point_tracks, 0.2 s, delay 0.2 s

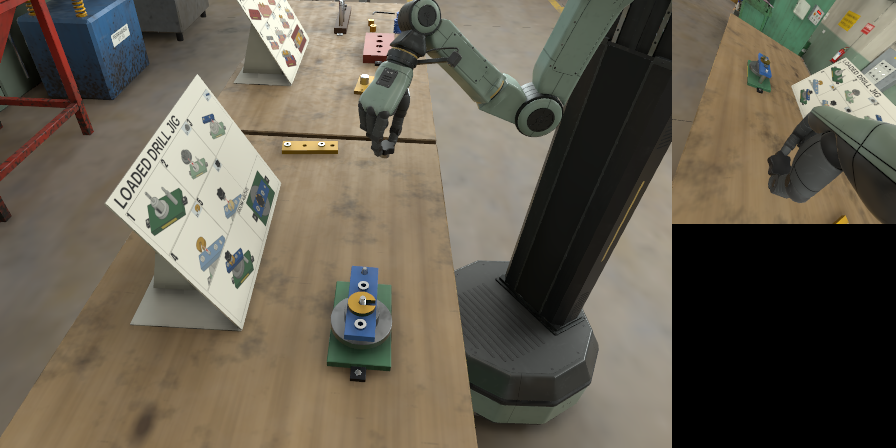R 106 -174 1021, 0 75 66, -62 51 -59, 22, tips 19 26 149, 20 81 150, 8 54 76, -14 52 68. Base. Camera 649, 0 -76 -65
0: (388.2, 91.5, 0.942)
1: (389.3, 139.2, 1.034)
2: (378.4, 147.2, 1.008)
3: (0.019, 0.026, 0.149)
4: (0.020, 0.081, 0.150)
5: (0.008, 0.054, 0.076)
6: (-0.014, 0.052, 0.068)
base: (0.000, 0.000, 0.000)

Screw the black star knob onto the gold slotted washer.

0: (384.5, 109.9, 0.848)
1: (382.3, 162.0, 0.936)
2: (377.7, 169.1, 0.916)
3: (0.021, 0.042, 0.145)
4: (0.022, 0.067, 0.146)
